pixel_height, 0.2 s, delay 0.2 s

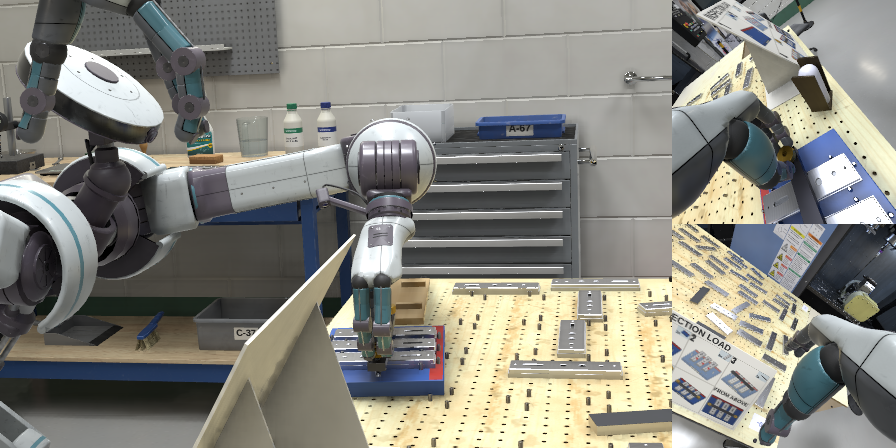R -191 78 903, 0 100 0, 98 0 -22, 119, tips 21 -14 152, 30 130 154, 6 130 155. L 32 448 1441, 2 100 0, 11 0 99, 19, tips 20 -38 153, 34 -79 154, 9 -76 154. Camera 521, -1 19 98, 100 6 0

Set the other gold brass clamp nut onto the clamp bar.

R109119444500500500500t500500500i500500500m500500500 L376340074501575502485t503479493i498515495m499509496
